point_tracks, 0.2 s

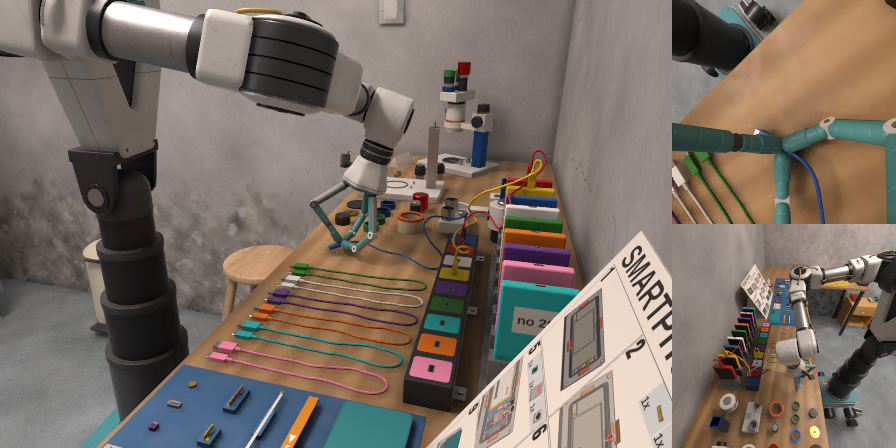R 4 60 1002, -33 89 32, 94 29 16, 3, tips 0 -9 164, 6 1 167, -8 3 166. Base. Camera 409, -1 -93 -36
0: (357.6, 198.5, 0.964)
1: (331.7, 251.3, 1.000)
2: (342.4, 254.5, 1.004)
3: (0.000, -0.009, 0.164)
4: (0.006, 0.001, 0.167)
5: (-0.008, 0.003, 0.166)
base: (0.000, 0.000, 0.000)

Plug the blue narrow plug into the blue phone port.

0: (357.6, 188.4, 0.956)
1: (332.0, 242.1, 0.993)
2: (341.5, 245.0, 0.996)
3: (0.000, -0.008, 0.164)
4: (0.000, 0.000, 0.164)
5: (-0.003, 0.002, 0.164)
